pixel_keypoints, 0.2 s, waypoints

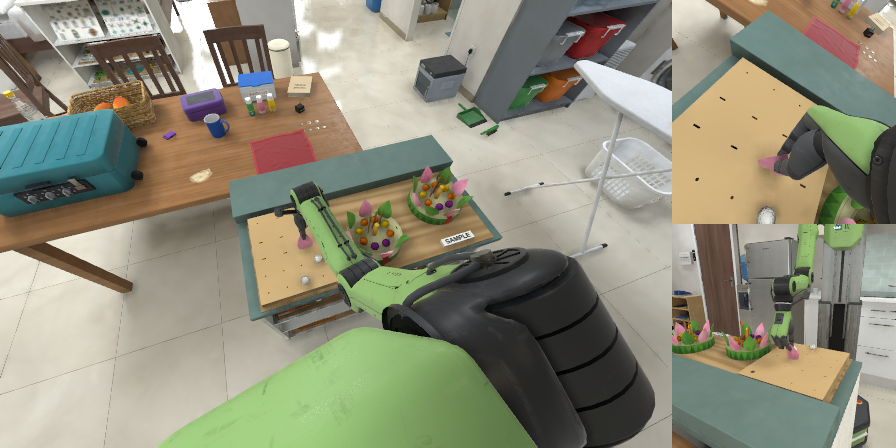R -115 36 847, 5 83 55, -29 -52 80, 0, tips 15 36 125, 16 54 126, 7 44 74, -10 40 66. Base. Head -28 58. Camera 834, 0 -53 -85

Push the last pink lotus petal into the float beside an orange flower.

R461469500467517495466511505t501512496i502489495m500500497r500500497
